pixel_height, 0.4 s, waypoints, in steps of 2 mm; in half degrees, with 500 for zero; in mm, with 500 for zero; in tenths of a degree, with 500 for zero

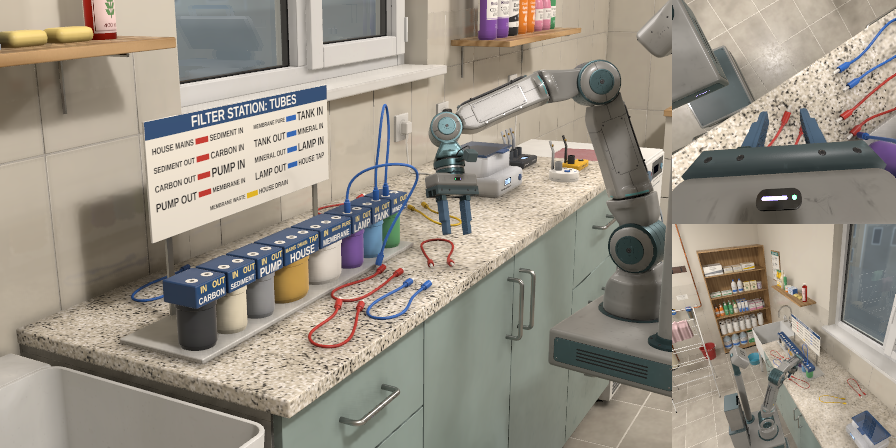R 253 538 1915, 8 91 -40, -86 -14 -49, 45. Base. Camera 1523, -1 26 96, 100 2 0

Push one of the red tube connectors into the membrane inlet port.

R451233485461533477500 B500500500
